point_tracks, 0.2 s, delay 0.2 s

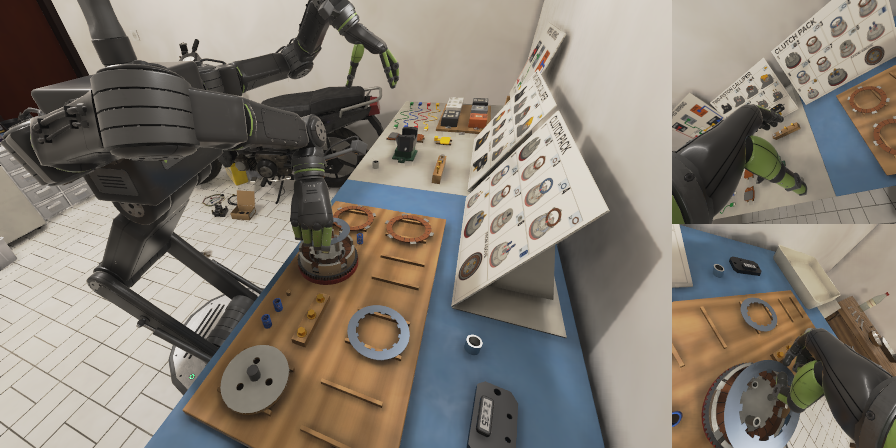R -24 46 610, 5 81 59, 10 58 -81, 3, tips 18 33 107, 18 58 107, 6 43 71, -9 40 63, -22 39 57. L 92 -374 800, 6 80 60, -97 -9 23, 96, tips 15 12 123, 21 -106 124, 4 -106 125, -13 -107 122, -28 -104 102. Base. Camera 505, -7 -80 -60
0: (318.4, 194.5, 0.540)
1: (322.7, 242.0, 0.620)
2: (323.5, 249.4, 0.601)
3: (0.018, 0.033, 0.107)
4: (0.018, 0.058, 0.107)
5: (0.006, 0.043, 0.071)
6: (-0.009, 0.040, 0.063)
7: (-0.022, 0.039, 0.057)
10: (369.9, 28.9, 0.728)
11: (348.3, 82.7, 0.814)
12: (391.7, 82.1, 0.787)
13: (0.015, 0.012, 0.123)
14: (0.021, -0.106, 0.124)
15: (0.004, -0.106, 0.125)
16: (-0.013, -0.107, 0.122)
17: (-0.028, -0.104, 0.102)
base: (0.000, 0.000, 0.000)

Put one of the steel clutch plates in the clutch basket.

0: (319.1, 194.9, 0.546)
1: (323.0, 244.3, 0.620)
2: (323.9, 250.2, 0.604)
3: (0.018, 0.035, 0.104)
4: (0.019, 0.055, 0.106)
6: (-0.010, 0.040, 0.063)
7: (-0.021, 0.039, 0.057)
10: (369.7, 28.9, 0.728)
11: (348.2, 82.6, 0.814)
12: (391.7, 82.0, 0.787)
